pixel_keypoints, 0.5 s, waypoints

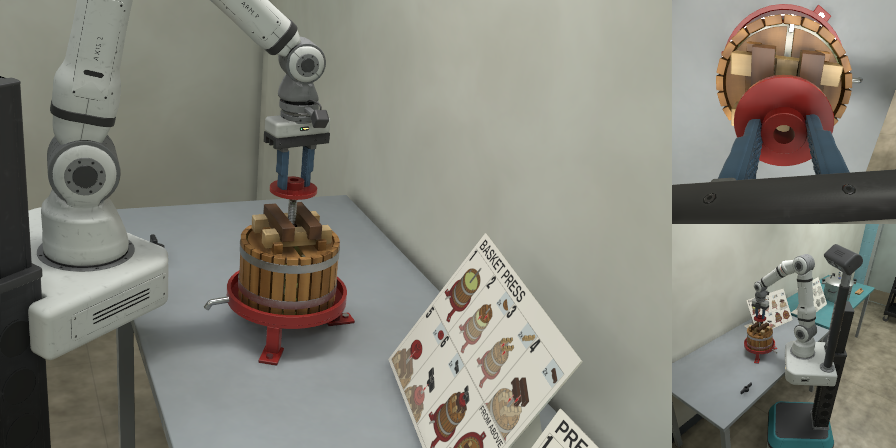R -77 -80 1617, -8 92 39, -85 15 -51, 38. Base. Camera 1629, 8 -92 -39

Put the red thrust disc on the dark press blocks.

R462348502462440496453442508 B500500500
